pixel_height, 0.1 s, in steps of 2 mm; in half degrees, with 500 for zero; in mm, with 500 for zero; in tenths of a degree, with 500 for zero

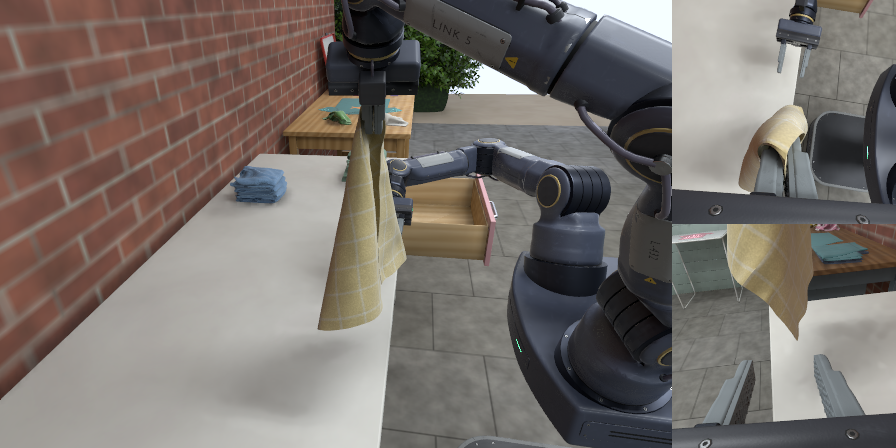R 89 472 836, -22 31 -93, -97 0 23, 50. L 49 158 619, 6 85 53, 99 0 -10, 2. Base. Camera 1457, -1 46 89, 100 3 0

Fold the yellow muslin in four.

R382239493500505500500 L370122649499484500501 B500500500
